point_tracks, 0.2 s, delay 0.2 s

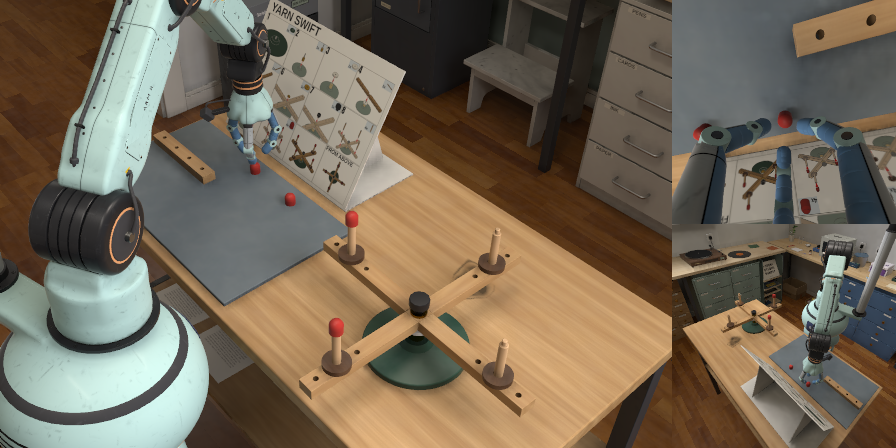R -170 -152 1668, 1 76 65, 6 -65 76, 34, tips 0 -25 146, 22 13 147, -21 12 147. Base. Camera 1039, -1 -76 -65
0: (248.3, 99.9, 1.590)
1: (251.2, 157.4, 1.647)
2: (254.8, 142.3, 1.688)
3: (0.000, -0.025, 0.146)
4: (0.022, 0.013, 0.147)
5: (-0.021, 0.012, 0.147)
base: (0.000, 0.000, 0.000)

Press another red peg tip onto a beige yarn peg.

0: (249.0, 114.6, 1.613)
1: (251.9, 170.8, 1.670)
2: (255.4, 155.6, 1.711)
4: (0.022, 0.013, 0.146)
5: (-0.021, 0.013, 0.146)
